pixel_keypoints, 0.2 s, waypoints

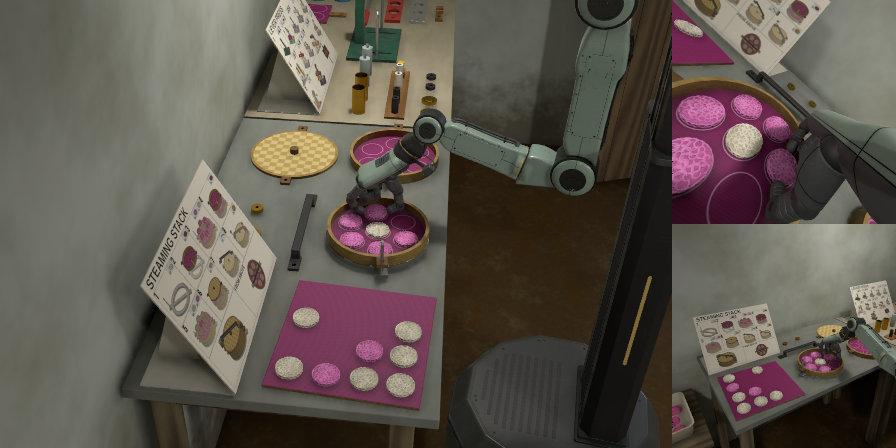R 98 -30 2032, 1 80 60, -100 2 -2, 33, tips 21 21 133, 21 92 134, 8 54 76, -14 51 67. Base. Camera 1214, 0 -80 -60

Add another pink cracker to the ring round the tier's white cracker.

R539418499551479499527480499t498499502i499501503m500499500r500499501 B500500500
